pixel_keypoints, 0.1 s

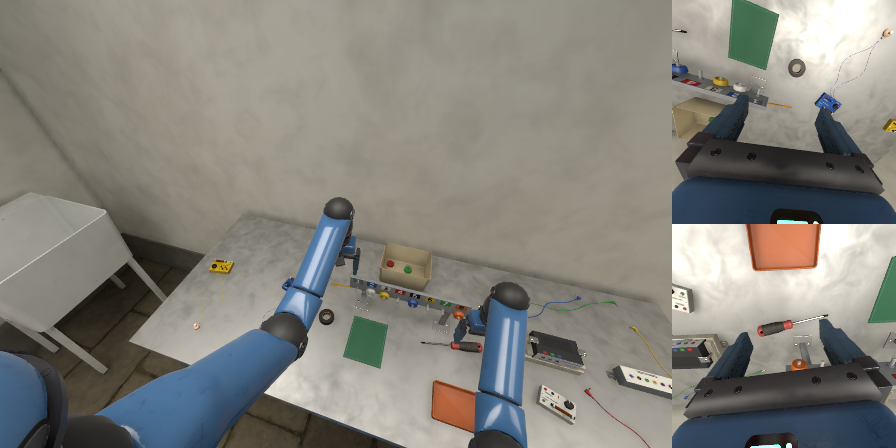R 405 339 771, 0 74 67, -99 -11 12, 94. L 8 135 826, 0 74 67, -99 -11 12, 94. Base. Camera 949, 0 -74 -67

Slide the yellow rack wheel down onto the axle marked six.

R654641501 L502523501
